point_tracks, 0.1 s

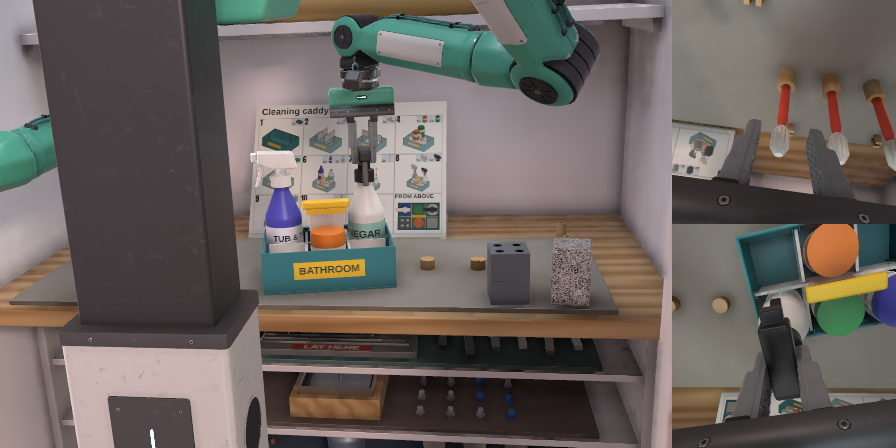R 49 -120 1387, 5 96 27, -100 5 -1, 21. L -314 -50 1473, 14 75 65, -98 -1 22, 40. Base. Camera 1287, -5 -96 -28
0: (359.7, 86.8, 1.355)
1: (374.1, 154.5, 1.387)
2: (351.0, 155.8, 1.387)
10: (149.2, 144.5, 1.395)
11: (153.1, 196.4, 1.479)
12: (182.7, 196.4, 1.466)
base: (0.000, 0.000, 0.000)

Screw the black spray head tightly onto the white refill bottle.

0: (359.9, 94.8, 1.358)
1: (367.9, 163.0, 1.387)
2: (357.7, 162.5, 1.395)
10: (149.6, 144.4, 1.396)
11: (153.4, 196.4, 1.480)
12: (182.9, 196.4, 1.467)
